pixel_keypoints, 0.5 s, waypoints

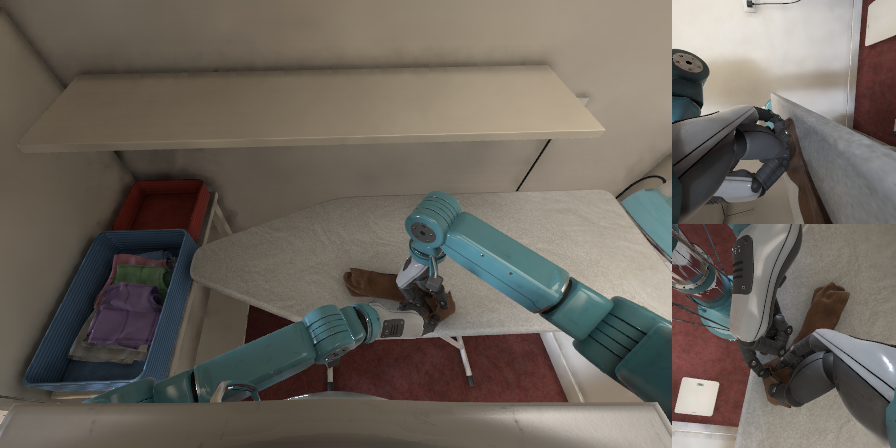R 199 160 601, 62 71 34, -63 19 76, 18, tips 15 30 124, 21 64 126, 4 63 125. L 145 165 616, 32 -19 93, -94 -18 29, 0, tips 32 -78 94, 29 -110 121, 5 -40 64. Base. Head 0 54. Camera 1503, 0 -58 -81

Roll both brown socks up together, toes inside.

R558543510600603505581603512t500500501i500500500m500500500 L559662509562614507572618507t501499499i500500500m500501500 B500500500
